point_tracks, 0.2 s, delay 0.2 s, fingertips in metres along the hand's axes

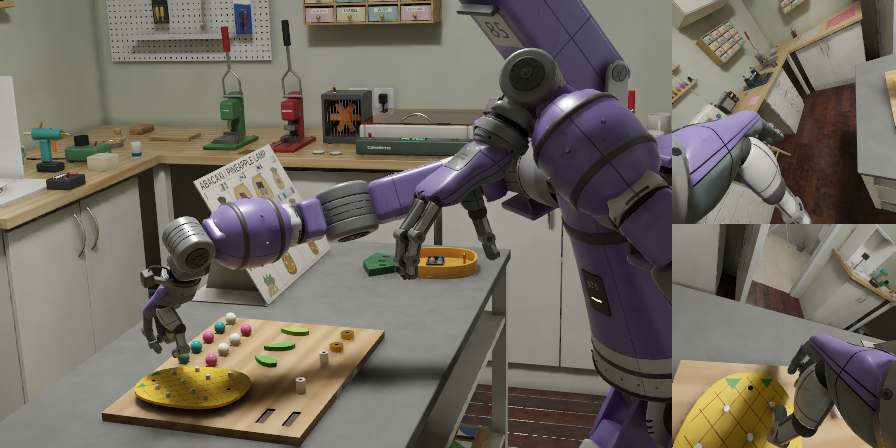R -284 225 1699, 15 98 13, -62 -1 78, 30, tips 16 16 107, 16 78 108, 6 43 74, -10 40 66. L 131 39 1176, 4 97 26, 93 -13 35, 96, tips 15 12 123, 21 -106 124, 4 -106 125, -13 -107 122. Base. Camera 1569, -4 -96 -26
0: (155.6, 287.2, 1.683)
1: (175.0, 357.7, 1.679)
2: (160.4, 354.3, 1.718)
3 thumb: (0.016, 0.016, 0.107)
4 index: (0.016, 0.078, 0.108)
5 middle: (0.006, 0.043, 0.074)
6 ring: (-0.010, 0.040, 0.066)
10: (446.0, 156.1, 1.145)
11: (490.2, 249.6, 1.196)
12: (402.4, 263.7, 1.156)
13 thumb: (0.015, 0.012, 0.123)
14 index: (0.021, -0.106, 0.124)
15 middle: (0.004, -0.106, 0.125)
16 ring: (-0.013, -0.107, 0.122)
base: (0.000, 0.000, 0.000)

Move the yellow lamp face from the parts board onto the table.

0: (155.9, 289.9, 1.684)
1: (175.1, 360.5, 1.681)
2: (160.4, 357.0, 1.720)
5 middle: (0.006, 0.044, 0.073)
6 ring: (-0.010, 0.040, 0.065)
10: (446.2, 156.1, 1.145)
11: (490.5, 249.7, 1.196)
12: (402.6, 263.9, 1.155)
